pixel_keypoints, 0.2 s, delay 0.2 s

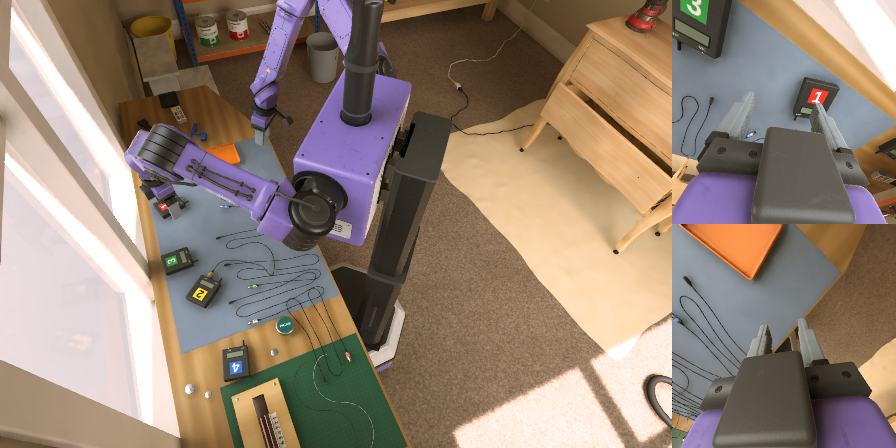R -250 -298 1362, -20 51 84, 33 -77 55, 40. L -510 -55 1214, -4 57 82, -70 -60 38, 81. Base. Camera 1860, 5 -56 -82

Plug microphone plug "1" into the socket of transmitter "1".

R428330498423377498430360498 L320434498324458498342487498 B508500477
